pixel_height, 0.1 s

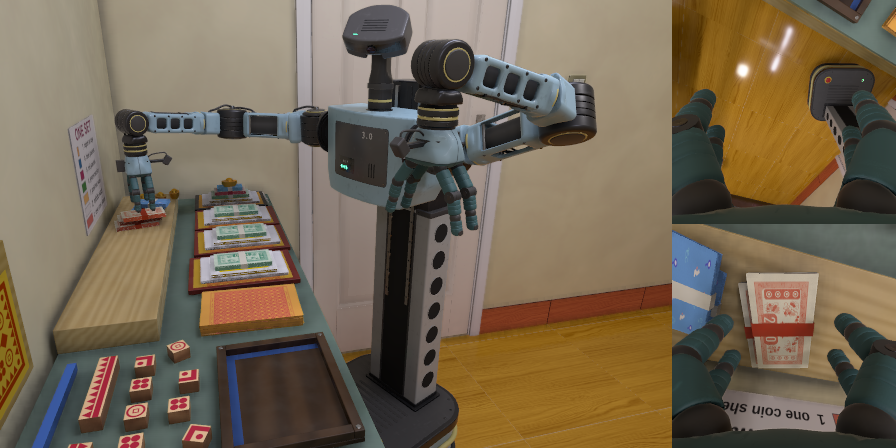R -540 405 1280, 0 100 0, 48 0 -88, 86, tips 19 -51 131, 19 51 131, -19 51 131, -19 -51 131. L 149 236 706, 0 100 0, -64 0 77, 112, tips 19 66 131, 19 -66 131, -19 -66 131, -19 66 131. Base. Camera 472, 0 34 94, 100 -1 0

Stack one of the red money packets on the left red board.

R142202063500500500499t500501500i500499500m500498500r500501500 L428212236 B500500500
